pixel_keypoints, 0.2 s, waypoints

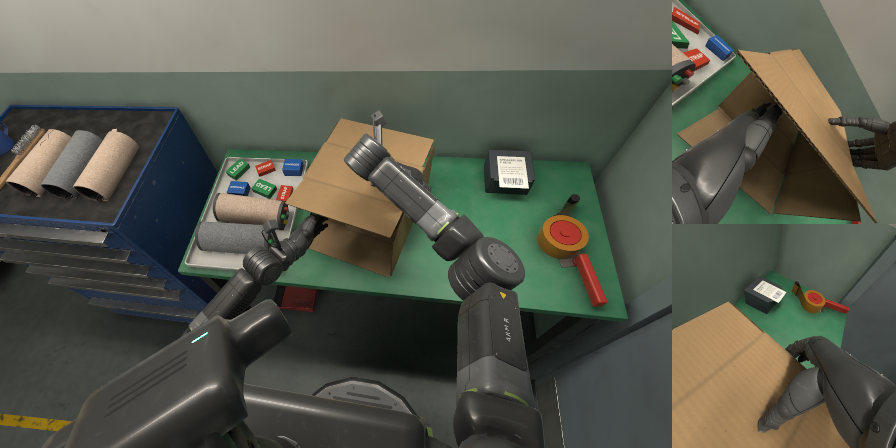R 156 -91 918, -5 21 98, 99 12 3, 96, tips 19 -14 122, 21 106 124, 4 106 125, -13 107 122, -28 104 102. L 15 7 932, 99 -6 9, 11 63 -77, 30, tips 55 -104 74, 27 -143 98, 3 -155 100, -18 -145 98, -40 -123 85. Base. Camera 945, -12 -53 -84

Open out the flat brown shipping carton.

R571423509540445509583452506t499506501i501500500m500500501r500500500l500500500 L469504532516500536512484525t500500500i500500499m503505506r500500500 B500500500
